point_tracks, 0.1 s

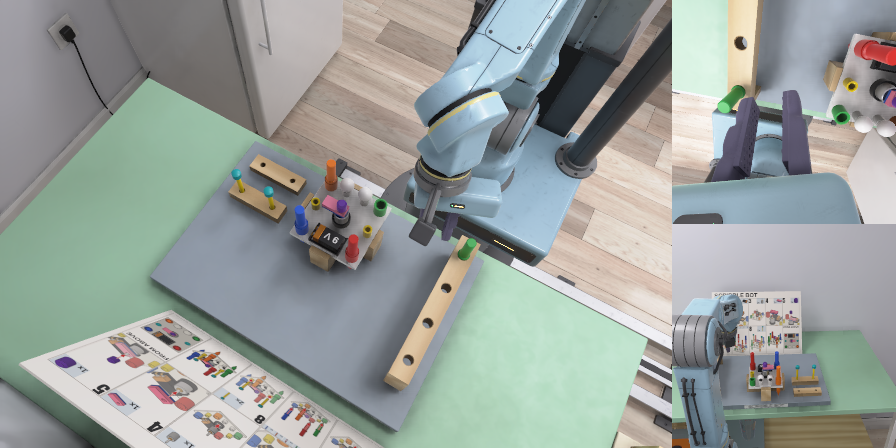R 126 6 701, -6 68 73, -99 -14 5, 21. Camera 852, 1 -41 -91
0: (445.0, 159.9, 0.613)
1: (441.2, 229.2, 0.700)
2: (411.2, 225.0, 0.702)

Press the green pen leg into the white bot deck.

0: (479.2, 165.9, 0.619)
1: (471.6, 233.1, 0.706)
2: (441.7, 229.2, 0.708)
